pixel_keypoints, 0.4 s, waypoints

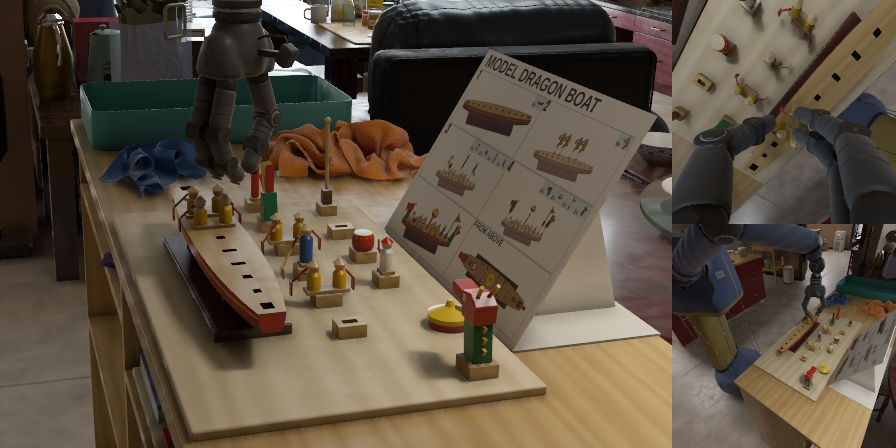R -123 -79 1363, -2 95 31, -59 24 -77, 21, tips 0 -22 176, 15 21 178, -15 21 178. Camera 525, 2 -95 -32

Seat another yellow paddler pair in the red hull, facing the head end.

R417261512431399505402401520t500500500i500500500m500499500
